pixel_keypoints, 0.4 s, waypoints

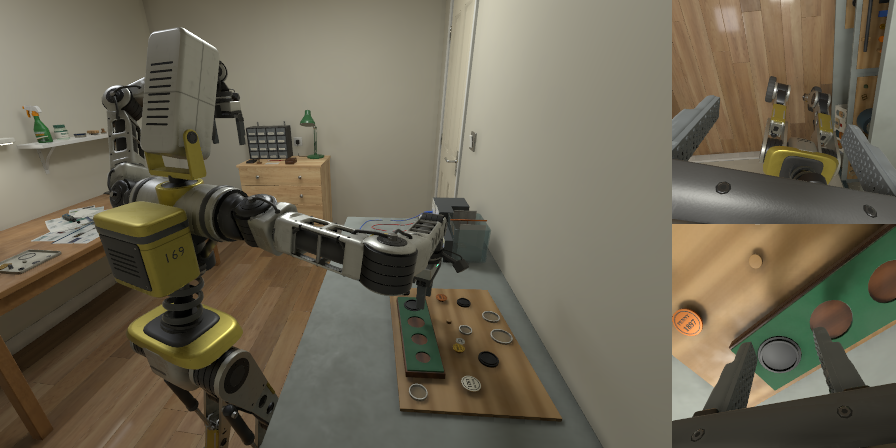R 235 196 847, 2 92 40, -51 36 -78, 52. L -359 -278 1061, 4 92 39, 88 15 -44, 110. Base. Camera 591, -4 -92 -39

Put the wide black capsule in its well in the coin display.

R655595330644644352639673341 L386317500 B500500500
